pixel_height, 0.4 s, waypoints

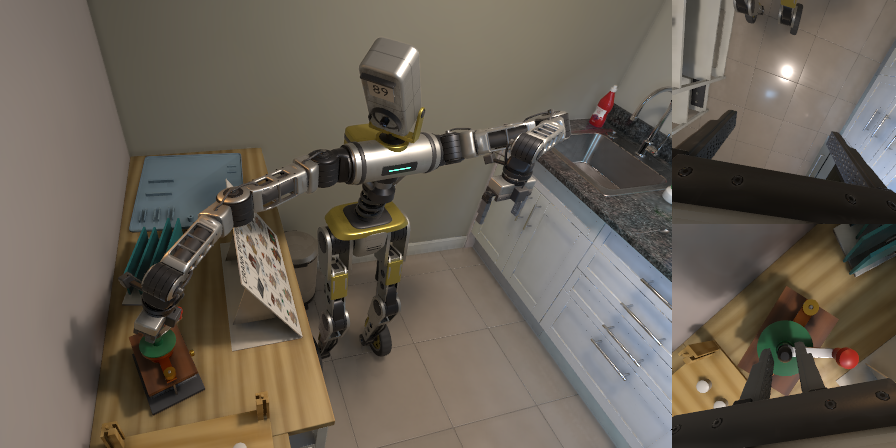R -345 858 573, -29 95 10, 20 -4 98, 27. L 502 704 889, 0 100 0, 93 0 37, 110. Base. Camera 1047, 5 66 75, 100 -8 0

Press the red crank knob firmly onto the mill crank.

R151323217500500500500 B500500500
